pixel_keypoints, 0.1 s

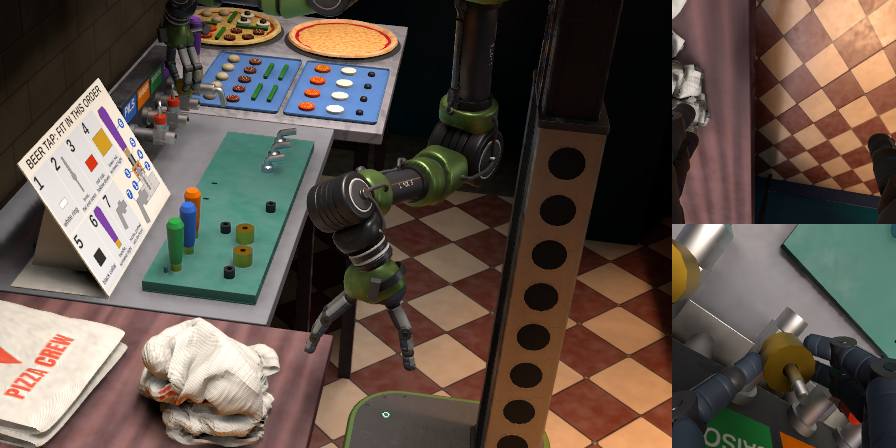R -350 -323 2264, 9 94 34, 63 21 -75, 30, tips 0 -24 145, 12 23 146, -12 23 147. L 37 189 1469, -18 92 35, 98 20 -4, 126, tips 0 75 145, 12 -74 147, -12 -74 147. Base. Camera 994, 6 -87 -50

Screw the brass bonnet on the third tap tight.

R348211503349288499349291501t500515496i500489497m500488496 L539579500
